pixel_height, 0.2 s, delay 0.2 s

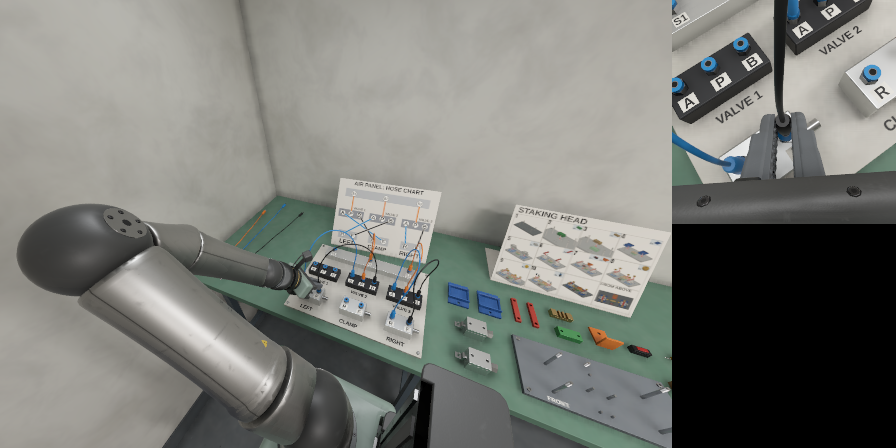R -64 638 462, 51 76 40, 61 0 -79, 11. Base. Head -67 39. Camera 729, 0 63 78, 100 0 0

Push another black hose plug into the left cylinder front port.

R316287072500500500489
